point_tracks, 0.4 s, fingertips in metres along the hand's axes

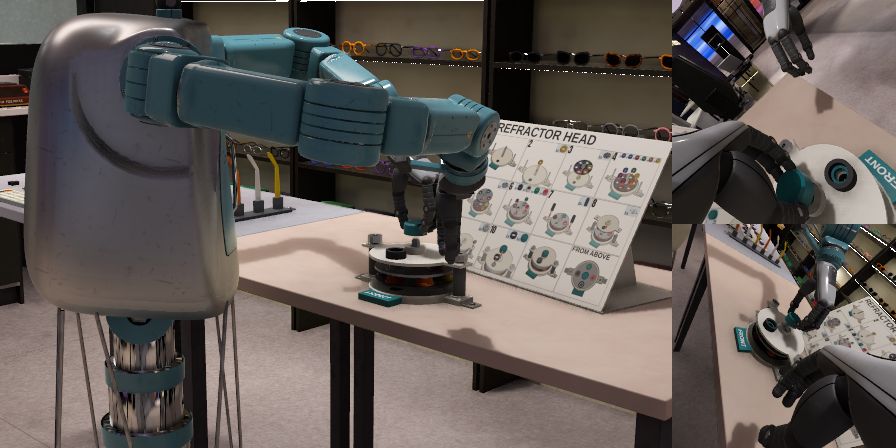R 167 38 1507, 0 98 21, 8 -21 98, 32, tips 15 23 125, 24 70 126, 6 70 125. L 136 -1 1740, 0 98 20, -73 -14 67, 32, tips 14 -22 124, 25 -70 125, 6 -69 125. Base. Camera 1340, 0 -98 -21
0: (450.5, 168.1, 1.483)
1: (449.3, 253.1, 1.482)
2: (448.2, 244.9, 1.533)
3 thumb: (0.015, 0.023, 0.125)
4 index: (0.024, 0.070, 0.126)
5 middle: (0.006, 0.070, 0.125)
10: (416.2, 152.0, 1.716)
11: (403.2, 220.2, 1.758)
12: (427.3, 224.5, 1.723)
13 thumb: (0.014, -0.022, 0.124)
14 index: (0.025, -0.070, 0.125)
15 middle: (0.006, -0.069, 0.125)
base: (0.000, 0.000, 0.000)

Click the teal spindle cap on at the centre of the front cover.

0: (450.4, 168.0, 1.483)
1: (449.2, 253.1, 1.482)
2: (448.1, 244.9, 1.533)
10: (416.6, 162.6, 1.721)
11: (406.8, 230.9, 1.758)
12: (424.2, 234.1, 1.733)
13 thumb: (0.016, -0.042, 0.119)
14 index: (0.023, -0.059, 0.122)
15 middle: (0.006, -0.061, 0.122)
